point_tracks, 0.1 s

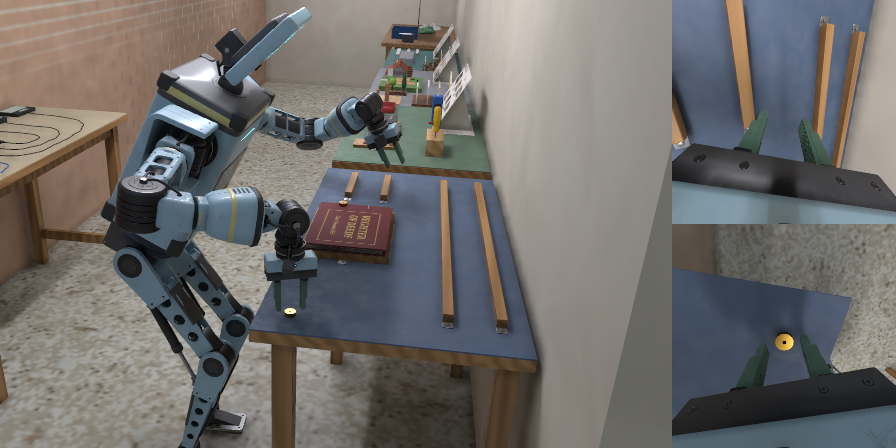R -103 181 1494, -3 93 37, -97 7 -23, 44. L 195 -207 2196, 43 82 38, 85 -22 -48, 44. Base. Camera 778, 4 -92 -39
0: (289.5, 254.6, 1.449)
1: (303.4, 301.6, 1.501)
2: (275.4, 304.2, 1.486)
10: (379.2, 129.1, 2.150)
11: (402.3, 158.1, 2.180)
12: (385.3, 163.2, 2.211)
base: (0.000, 0.000, 0.000)

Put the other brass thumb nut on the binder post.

0: (290.1, 259.6, 1.451)
1: (303.4, 306.2, 1.504)
2: (275.4, 308.6, 1.489)
10: (379.1, 129.1, 2.150)
11: (402.2, 158.0, 2.181)
12: (385.2, 163.1, 2.211)
